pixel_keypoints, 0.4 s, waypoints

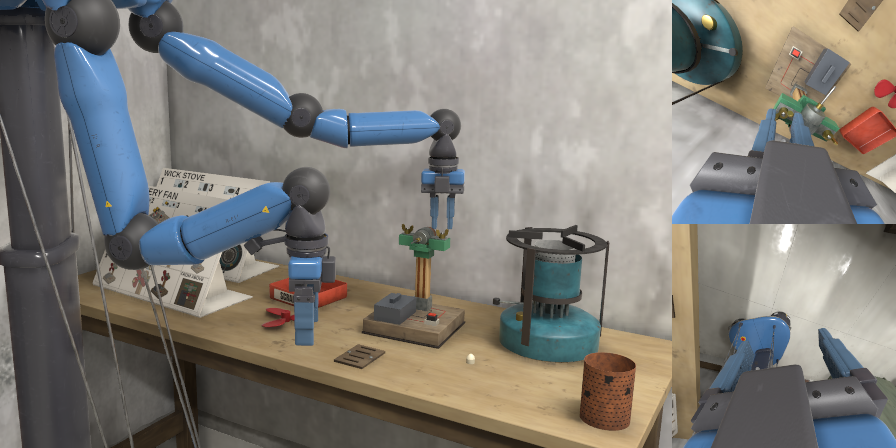R -47 165 1249, 0 97 24, -4 24 -97, 94. L 245 -3 1766, 1 98 22, -98 -3 20, 24. Base. Camera 666, 0 -97 -24

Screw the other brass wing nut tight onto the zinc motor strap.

R470544500 L605420500598499490610494511 B500500500
